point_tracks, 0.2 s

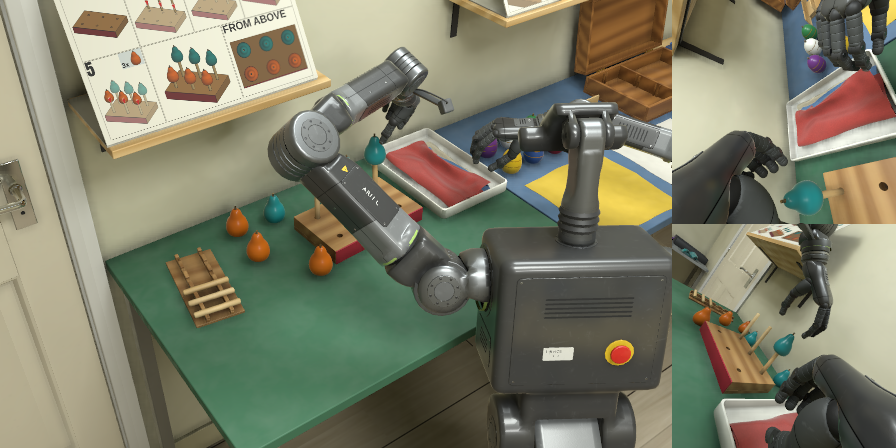R 333 -139 1709, -50 65 57, -86 -44 -25, 26, tips 15 26 125, 21 67 126, 4 68 125, -12 68 122, -27 69 109. L 121 -202 1651, -34 67 66, -45 50 -74, 66, tips 15 -7 124, 21 -87 125, 4 -87 125, -13 -88 121, -27 -87 110. Base. Camera 1083, 0 -78 -62
0: (518.2, 121.6, 1.640)
1: (492.7, 165.5, 1.714)
2: (475.7, 156.0, 1.703)
3: (0.015, 0.026, 0.125)
4: (0.021, 0.067, 0.126)
5: (0.004, 0.068, 0.125)
6: (-0.012, 0.068, 0.122)
7: (-0.027, 0.069, 0.109)
10: (413.8, 85.7, 1.572)
11: (383.0, 137.8, 1.619)
12: (398.7, 121.5, 1.683)
13: (0.015, -0.007, 0.124)
14: (0.021, -0.087, 0.125)
15: (0.004, -0.087, 0.125)
16: (-0.013, -0.088, 0.121)
17: (-0.027, -0.087, 0.110)
base: (0.000, 0.000, 0.000)

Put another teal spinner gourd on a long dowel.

0: (518.2, 121.6, 1.639)
1: (492.8, 165.5, 1.714)
2: (475.7, 156.0, 1.703)
4: (0.021, 0.068, 0.126)
5: (0.004, 0.067, 0.125)
10: (409.6, 91.7, 1.547)
11: (377.3, 143.3, 1.598)
12: (394.4, 126.1, 1.660)
14: (0.021, -0.088, 0.125)
16: (-0.013, -0.089, 0.121)
17: (-0.027, -0.090, 0.108)
